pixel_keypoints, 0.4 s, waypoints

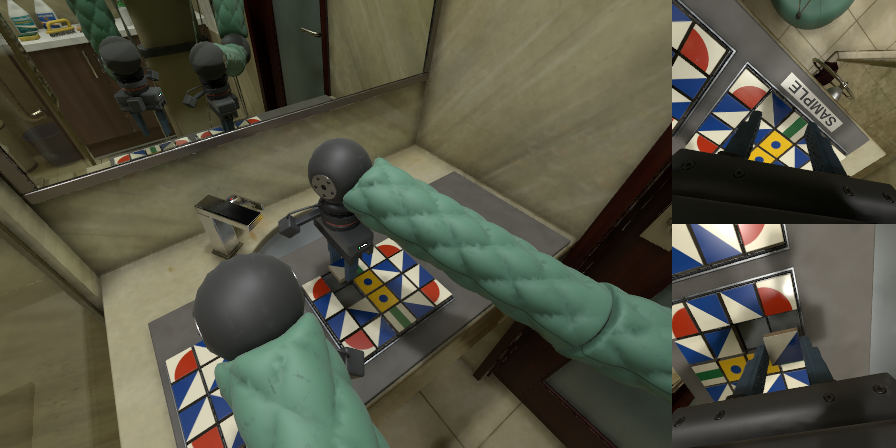R 13 76 562, 3 71 70, -54 -58 61, 39. L -65 217 401, 3 71 70, -44 64 -63, 54. Camera 510, -3 -71 -70

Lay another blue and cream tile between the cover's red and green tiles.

R495494496506578500490550494 L434686499
